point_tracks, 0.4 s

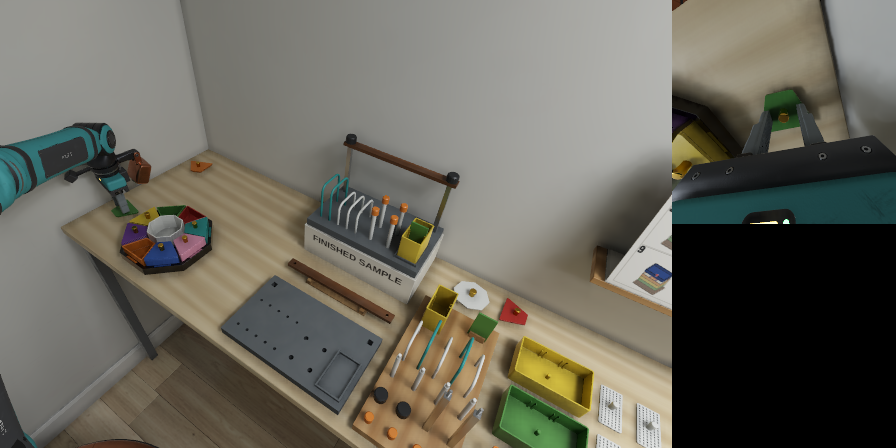R -652 -57 1084, -7 74 67, -72 -50 47, 36. Base. Camera 764, 7 -73 -68
0: (106.4, 171.2, 1.003)
1: (124.6, 208.6, 1.071)
2: (116.6, 199.8, 1.097)
base: (0.000, 0.000, 0.000)

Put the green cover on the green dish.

0: (106.1, 171.4, 1.003)
1: (122.0, 205.8, 1.080)
2: (119.2, 202.7, 1.089)
